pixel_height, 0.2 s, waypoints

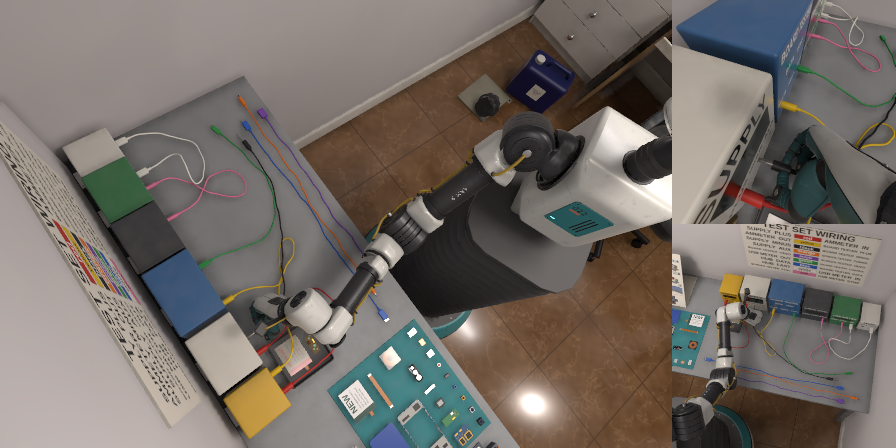R 15 1087 61, -13 84 -53, -54 38 75, 2, tips 18 34 106, 18 57 107, 6 45 63, -10 43 55, -22 42 50. Base. Camera 1118, 18 94 30, 98 -18 0

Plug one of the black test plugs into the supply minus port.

R258330031500500500498t501507496i501493496m500500500r500500500l501499501 B500500500
